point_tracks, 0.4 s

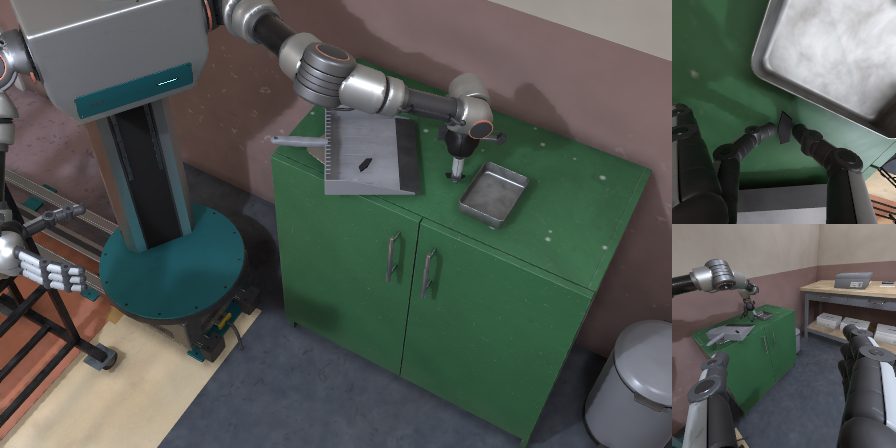R -439 33 1346, 97 -5 24, 19 77 -61, 126, tips 0 -75 145, 23 74 147, 0 74 147, -23 74 147. L 280 -122 1847, 1 62 78, -20 77 -61, 17, tips 0 19 145, 23 -100 131, 0 -16 147, -23 -103 129. Base. Camera 2180, 0 -63 -78
0: (-1.0, 246.8, 1.316)
1: (75.4, 209.8, 1.390)
2: (75.0, 277.9, 1.302)
3: (0.000, -0.075, 0.145)
4: (0.023, 0.074, 0.147)
5: (0.000, 0.074, 0.147)
6: (-0.023, 0.074, 0.147)
10: (461.7, 133.6, 1.754)
11: (454.9, 176.3, 1.836)
12: (456.6, 164.6, 1.859)
13: (0.000, 0.019, 0.145)
14: (0.023, -0.100, 0.131)
15: (0.000, -0.016, 0.147)
16: (-0.023, -0.103, 0.129)
base: (0.000, 0.000, 0.000)

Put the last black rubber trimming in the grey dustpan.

0: (-0.8, 246.7, 1.316)
1: (75.6, 209.7, 1.390)
2: (75.2, 277.8, 1.301)
10: (461.8, 133.8, 1.754)
11: (455.3, 173.7, 1.842)
12: (456.2, 167.4, 1.854)
13: (0.000, 0.012, 0.143)
14: (0.023, -0.100, 0.130)
15: (0.000, -0.006, 0.144)
16: (-0.023, -0.100, 0.132)
